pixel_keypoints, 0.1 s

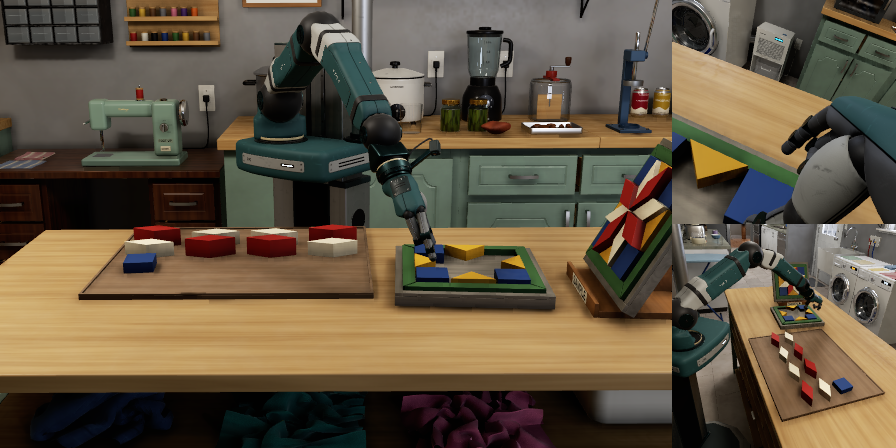R 169 40 1373, 41 89 21, -11 27 -96, 45, tips 15 5 124, 15 88 125, 6 43 74. Base. Camera 506, -1 -96 -27

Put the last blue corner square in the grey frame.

R567440499593523499593538499t500500500i500500500m500500500 B500500500
